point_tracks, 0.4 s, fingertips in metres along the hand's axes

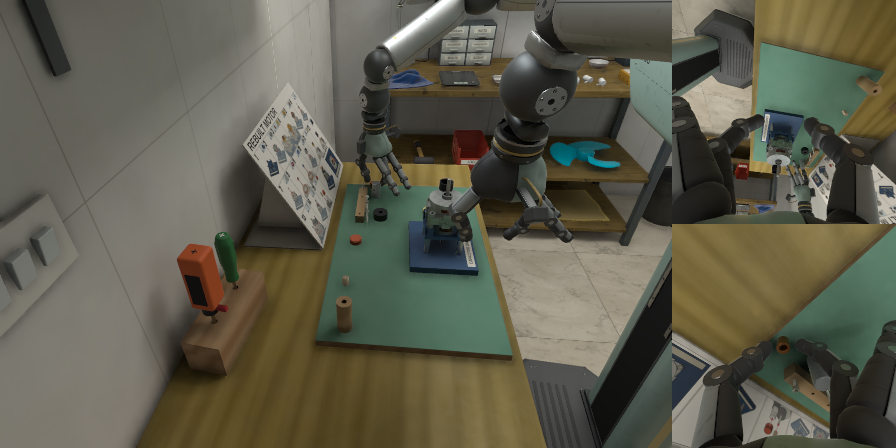R 104 -123 1171, 4 82 58, 68 40 -62, 26, tips 0 -23 145, 23 103 129, 0 21 147, -23 103 129. L 228 12 625, 4 70 71, -100 3 2, 46, tips 0 33 145, 23 -102 130, 0 -31 146, -23 -102 130. Base. Camera 1459, -4 -82 -58
0: (373.0, 138.9, 1.102)
1: (366.4, 176.2, 1.185)
2: (378.6, 181.8, 1.157)
3 thumb: (0.000, -0.023, 0.145)
4 index: (0.023, 0.103, 0.129)
5 middle: (0.000, 0.021, 0.147)
6 ring: (-0.023, 0.103, 0.129)
10: (509.1, 166.6, 0.539)
11: (466.1, 231.6, 0.625)
12: (510.6, 230.1, 0.624)
13 thumb: (0.000, 0.033, 0.145)
14 index: (0.023, -0.102, 0.130)
15 middle: (0.000, -0.031, 0.146)
16 ring: (-0.023, -0.102, 0.130)
base: (0.000, 0.000, 0.000)

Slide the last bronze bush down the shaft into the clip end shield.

0: (372.9, 139.1, 1.101)
1: (366.8, 176.6, 1.184)
2: (378.0, 181.8, 1.158)
3 thumb: (0.000, -0.020, 0.146)
4 index: (0.023, 0.104, 0.129)
5 middle: (0.000, 0.017, 0.147)
10: (509.3, 166.5, 0.539)
11: (466.2, 231.5, 0.625)
12: (510.8, 230.0, 0.624)
13 thumb: (0.000, 0.034, 0.145)
14 index: (0.023, -0.103, 0.130)
16 ring: (-0.023, -0.103, 0.130)
